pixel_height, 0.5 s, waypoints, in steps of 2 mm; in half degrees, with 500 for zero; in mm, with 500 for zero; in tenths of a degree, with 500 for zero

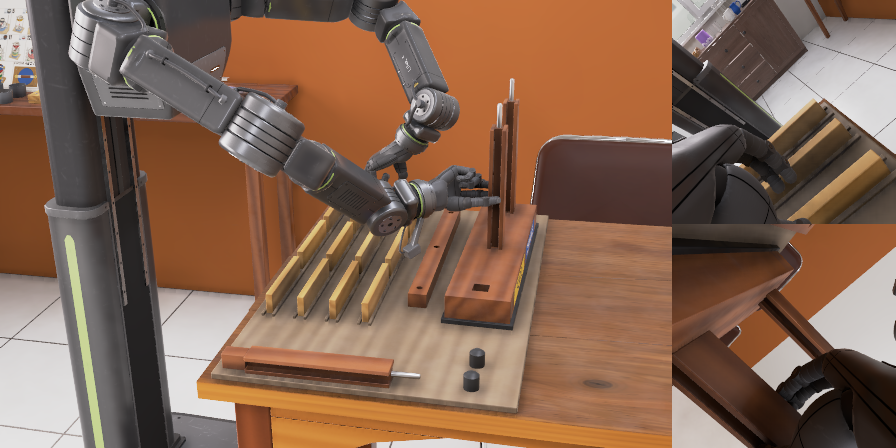R 245 563 1490, 98 -4 -20, 20 -1 98, 28, tips 13 17 104, 21 57 106, 6 57 106, -8 36 47, -18 35 42. L 75 643 1723, 0 100 0, 97 0 -26, 30, tips 13 -18 104, 20 -60 105, 5 -61 105, -8 -34 56, -18 -33 50. Base. Camera 1479, -1 38 93, 100 3 0

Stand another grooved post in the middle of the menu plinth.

R464196457501500504522t500491501i499512499m499512499r500498507l500498504 L385193418500500500501t500500500i500500499m500500500r500500500l500500500 B500500500
